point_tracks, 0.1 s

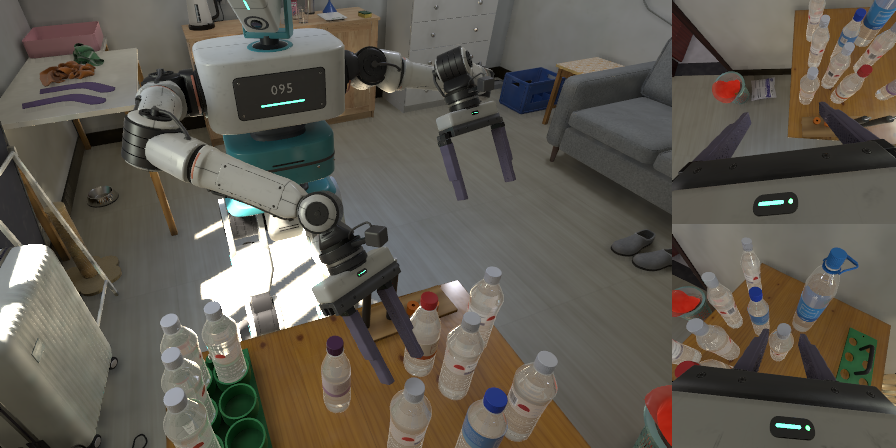R 97 210 626, 46 88 3, -75 42 -51, 56. L 321 -84 880, 30 95 11, -87 32 -37, 128. Base. Camera 1496, -2 -78 -62
0: (362.2, 291.9, 0.622)
1: (415.0, 347.1, 0.645)
2: (381.3, 376.3, 0.607)
10: (470.0, 129.3, 0.867)
11: (458.7, 194.0, 0.852)
12: (509.6, 174.3, 0.908)
base: (0.000, 0.000, 0.000)

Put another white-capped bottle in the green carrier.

0: (365.1, 297.8, 0.622)
1: (417.8, 352.9, 0.645)
2: (384.3, 382.4, 0.607)
10: (470.0, 129.2, 0.867)
11: (458.7, 193.9, 0.852)
12: (509.6, 174.2, 0.908)
